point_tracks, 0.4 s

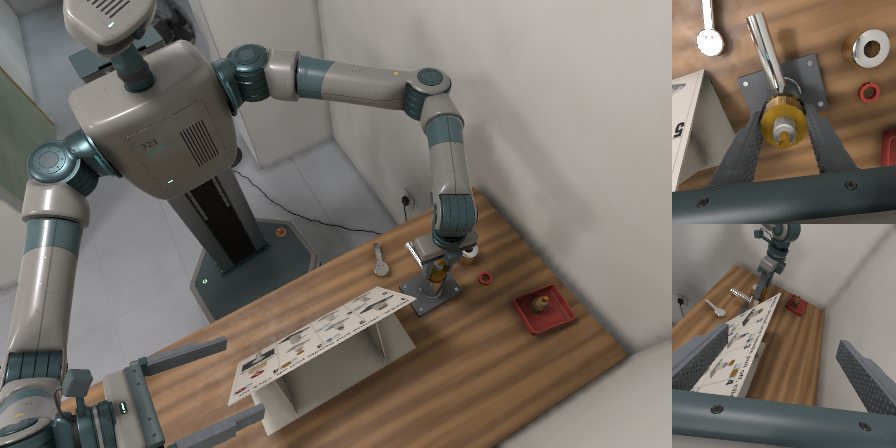R -151 231 615, 81 -15 57, 56 49 -67, 128. L 248 112 1004, 8 51 86, 94 -32 10, 48. Base. Camera 1078, -8 -51 -86
0: (149.7, 408.9, 0.547)
1: (216.6, 342.2, 0.665)
2: (255.8, 415.7, 0.566)
10: (443.1, 246.1, 0.901)
11: (448.4, 264.0, 1.008)
12: (423.2, 273.1, 1.001)
base: (0.000, 0.000, 0.000)

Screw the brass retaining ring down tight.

0: (149.6, 408.9, 0.548)
1: (216.7, 342.3, 0.665)
2: (255.7, 415.8, 0.566)
10: (442.8, 246.5, 0.901)
11: (449.2, 262.1, 1.010)
12: (421.7, 275.7, 0.998)
